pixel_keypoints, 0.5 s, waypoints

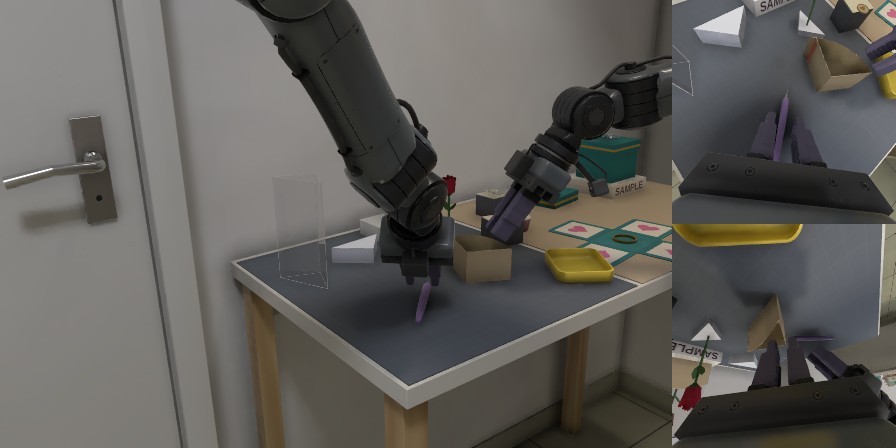R 253 7 952, -53 82 22, 9 32 -94, 15. L 126 72 895, 19 52 83, 97 3 -24, 25. Base. Camera 408, -5 -95 -32

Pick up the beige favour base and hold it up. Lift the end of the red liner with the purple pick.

R693438509644528508650540508 L581530533603589530573587530 B500500500
